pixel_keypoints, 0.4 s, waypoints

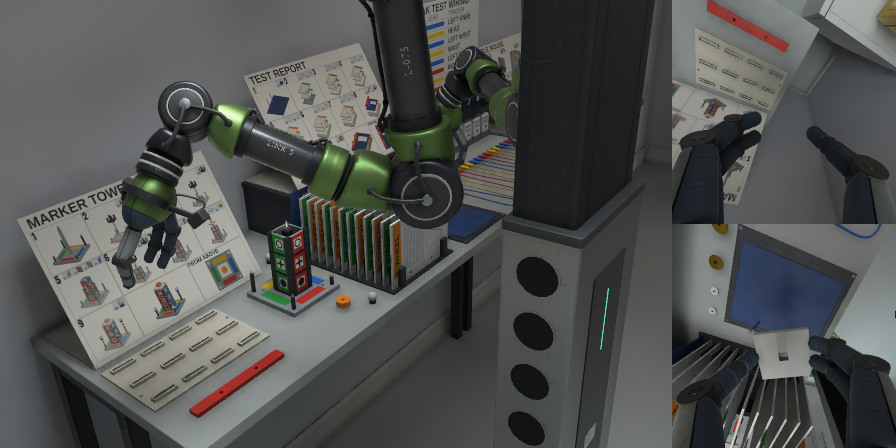R 248 -146 1584, 4 91 41, 96 8 -26, 54, tips 0 -37 146, 12 34 147, -12 35 146. L -281 63 974, -23 83 51, -34 42 -84, 49, tips 0 34 145, 12 -33 147, -12 -33 147. Base. Camera 715, -6 -90 -43

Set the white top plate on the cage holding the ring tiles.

R571300444557381438583379451t500505499i500496499m500497500 L315458500t500500500i500500500m500500500 B500500500
